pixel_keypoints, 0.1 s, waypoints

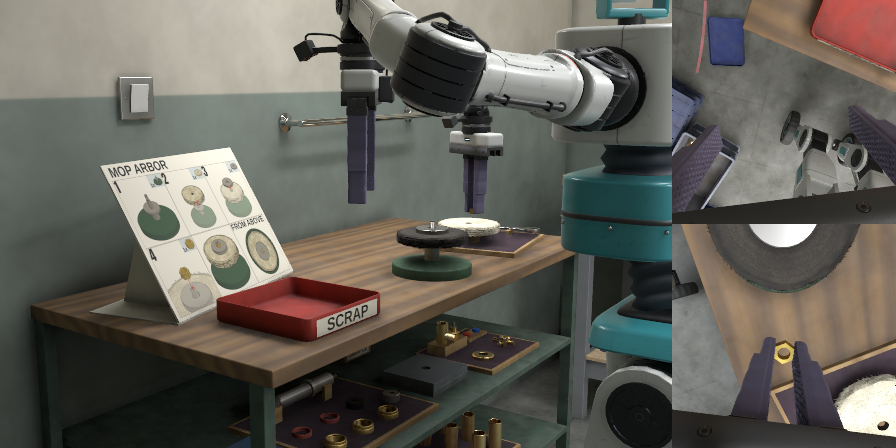R 307 -37 1835, 0 99 17, -50 -14 85, 18. L 37 -51 1182, 0 99 17, 12 -17 98, 128. Base. Camera 1227, -1 -99 -17

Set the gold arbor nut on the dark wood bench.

R642425509642507513638504506 L525319501529436500520456500 B500500500
